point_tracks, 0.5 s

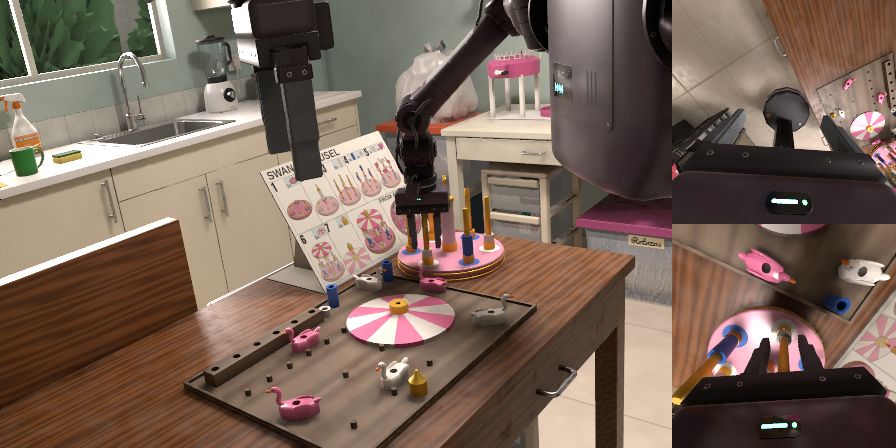R 197 40 1435, 13 94 31, -97 5 25, 40. L -37 -62 550, 13 94 31, -26 -27 93, 110. Base. Camera 586, -13 -94 -31
0: (420.5, 188.5, 1.397)
1: (439.1, 240.7, 1.427)
2: (411.7, 241.8, 1.443)
10: (267.0, -1.5, 0.513)
11: (276.3, 137.8, 0.610)
12: (307.5, 163.4, 0.489)
base: (0.000, 0.000, 0.000)

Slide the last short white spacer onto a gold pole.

0: (418.5, 172.4, 1.378)
1: (437.4, 225.7, 1.407)
2: (409.6, 226.9, 1.423)
10: (267.3, -1.7, 0.513)
11: (276.5, 137.6, 0.610)
12: (307.8, 163.3, 0.489)
